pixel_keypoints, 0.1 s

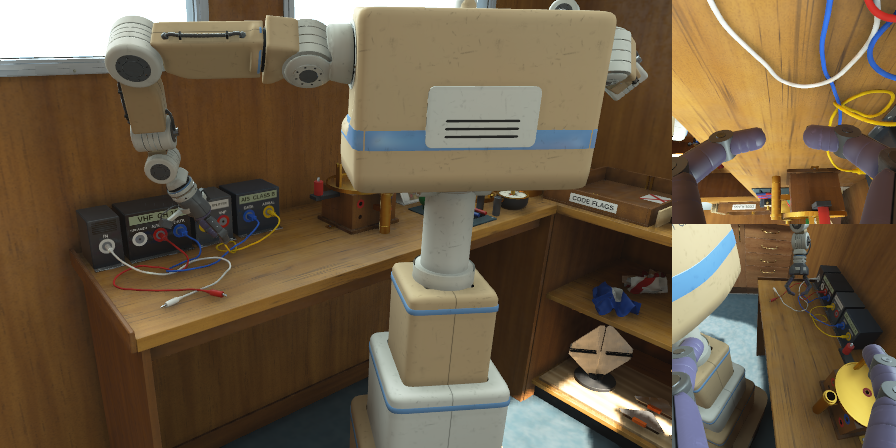R 310 -355 1286, -83 52 -19, -44 -42 79, 126, tips 0 -74 146, 0 74 147. L -273 37 1257, 38 70 61, -63 -28 72, 27, tips 0 22 130, 0 -21 130. Base. Camera 562, 2 -94 -35

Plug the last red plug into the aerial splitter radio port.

R664246500 L354470493380522489386532485t500500500i500500500
